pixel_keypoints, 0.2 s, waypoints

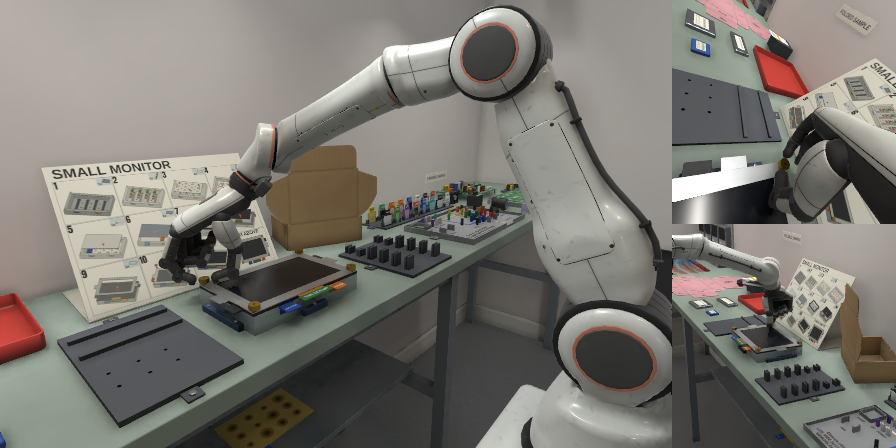R -253 115 765, -3 97 25, -99 1 -14, 11, tips 24 43 154, 25 90 157, 9 61 105, -14 57 93, -30 55 85. Base. Camera 339, -2 -97 -25

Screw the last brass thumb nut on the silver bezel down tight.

R365498504378585507358590492t500500500i499500499m500500500r500500500l500500500 B500500500
